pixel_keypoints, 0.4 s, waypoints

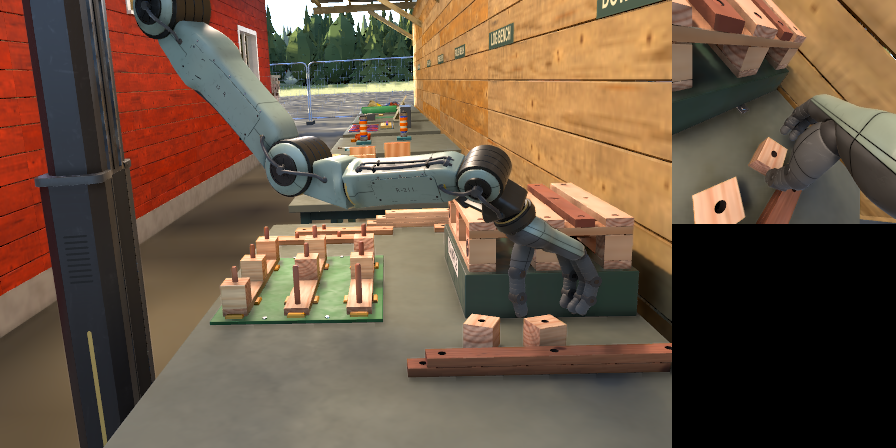R 349 132 1037, 5 97 22, 97 -10 22, 68, tips 19 13 149, 27 99 150, 5 99 150, -16 100 145. Base. Camera 459, -5 -97 -22

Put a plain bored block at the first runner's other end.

R709541508685648507728637507t500502500i500498500m500498500r500498500 B500500500
